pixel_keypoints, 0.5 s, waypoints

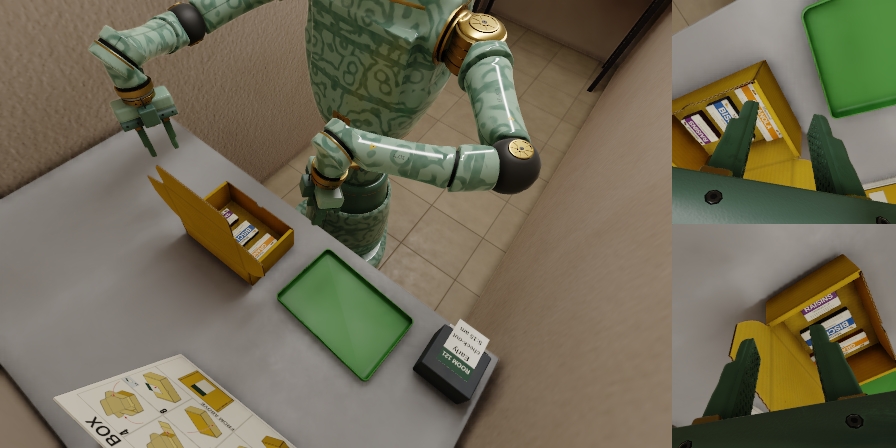R -390 -175 832, 4 65 76, 84 -44 33, 40. L -47 -29 808, -24 51 82, 24 86 -46, 39. Base. Camera 876, 9 -54 -84

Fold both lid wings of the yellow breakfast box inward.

R274333449293417449316394460 L469464405453527417460490424 B500500500
